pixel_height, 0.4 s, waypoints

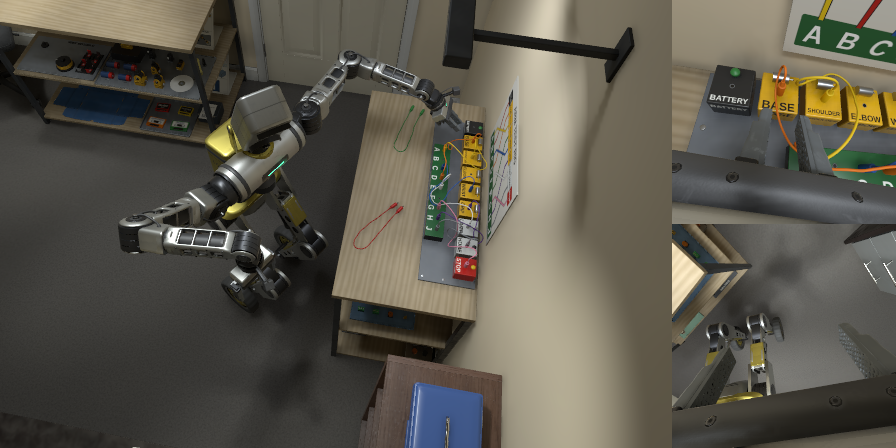R -184 1299 555, 0 100 0, -64 0 -77, 110. L 501 1498 1292, 71 68 -19, -26 0 -97, 26. Base. Camera 1634, 2 87 49, 100 -3 0

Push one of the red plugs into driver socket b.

R255280335 L441123159513540527500 B500500500
